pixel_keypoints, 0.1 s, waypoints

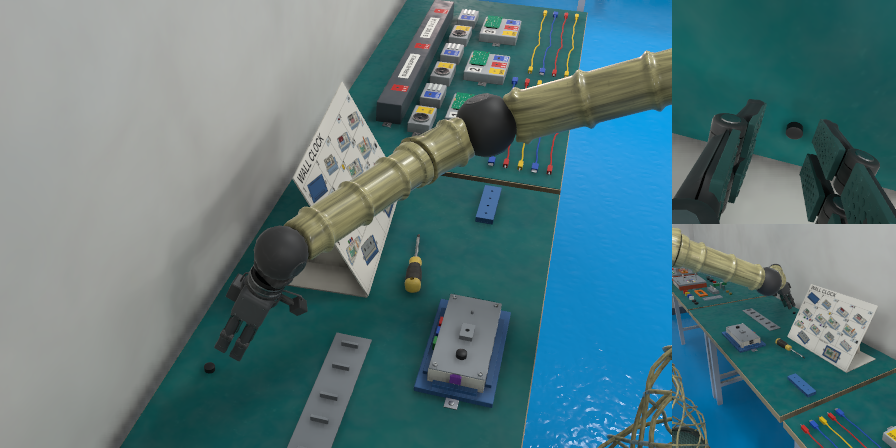R -176 201 1483, -38 67 63, -30 56 -78, 40. Base. Camera 1105, 0 -81 -58

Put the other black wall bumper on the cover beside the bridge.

R395623511377664510363697510 B500500500
